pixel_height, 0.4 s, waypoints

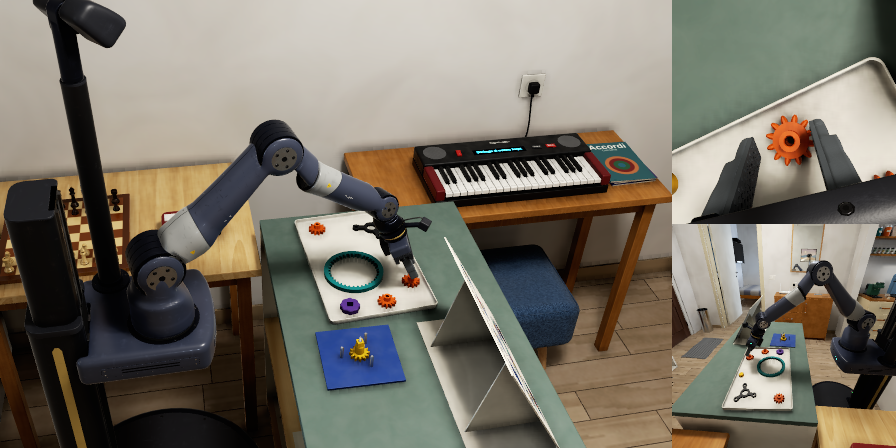R 229 1322 1560, 41 91 5, 9 1 -100, 42. Base. Camera 1378, 2 61 80, 100 -3 0

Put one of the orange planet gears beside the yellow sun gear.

R410274033500500500487 B500500500
